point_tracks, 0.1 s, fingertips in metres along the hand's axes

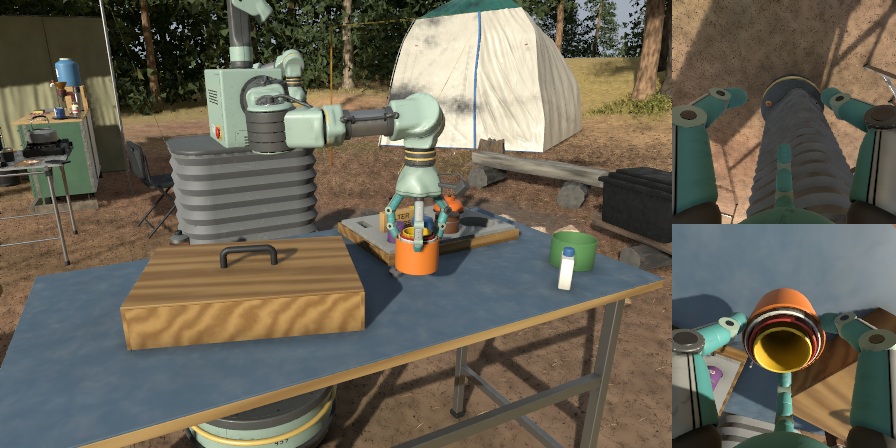R 166 25 964, 2 95 32, -93 14 -35, 81, tips 0 -49 146, 42 24 146, -42 24 146. L -161 -393 1881, 2 95 32, 99 -5 10, 85, tips 0 51 147, 44 -26 146, -44 -25 147. Base. Camera 462, -2 -95 -32
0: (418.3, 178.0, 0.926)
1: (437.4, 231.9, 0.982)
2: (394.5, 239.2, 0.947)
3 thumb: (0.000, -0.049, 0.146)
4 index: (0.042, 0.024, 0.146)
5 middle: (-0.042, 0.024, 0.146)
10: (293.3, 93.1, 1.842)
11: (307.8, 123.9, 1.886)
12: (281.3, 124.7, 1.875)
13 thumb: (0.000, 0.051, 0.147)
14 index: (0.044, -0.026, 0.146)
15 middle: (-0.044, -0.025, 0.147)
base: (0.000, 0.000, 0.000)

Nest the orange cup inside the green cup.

0: (431.2, 152.6, 0.917)
1: (446.6, 209.0, 0.970)
2: (410.0, 214.5, 0.940)
3 thumb: (0.000, -0.034, 0.144)
4 index: (0.021, 0.013, 0.142)
5 middle: (-0.022, 0.013, 0.142)
10: (293.2, 93.3, 1.843)
11: (307.8, 124.1, 1.887)
12: (281.1, 124.9, 1.876)
